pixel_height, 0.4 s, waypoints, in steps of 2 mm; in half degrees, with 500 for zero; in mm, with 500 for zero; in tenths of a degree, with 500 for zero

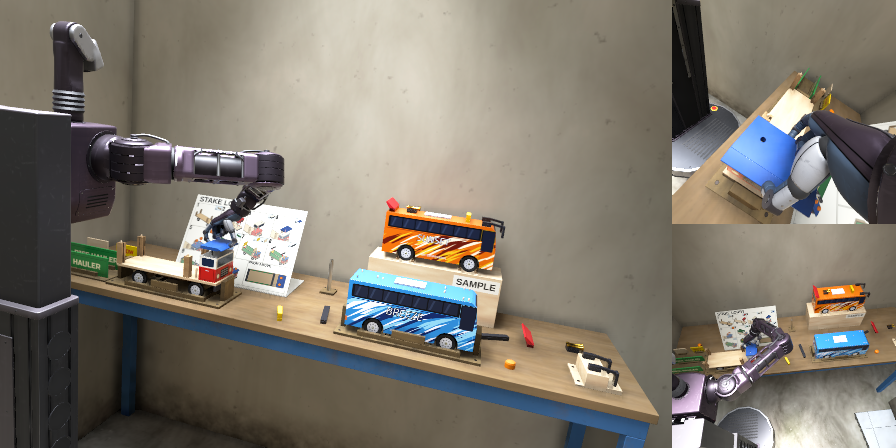R -314 406 1457, 3 97 -23, -96 9 26, 41, tips 14 2 98, 12 74 95, 5 38 53, -9 36 47, -18 35 43. Base. Camera 1358, 2 20 98, 99 -11 0

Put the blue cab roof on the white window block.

R218246473500500500485t501521498i502483497m500500500r500499501l500499501
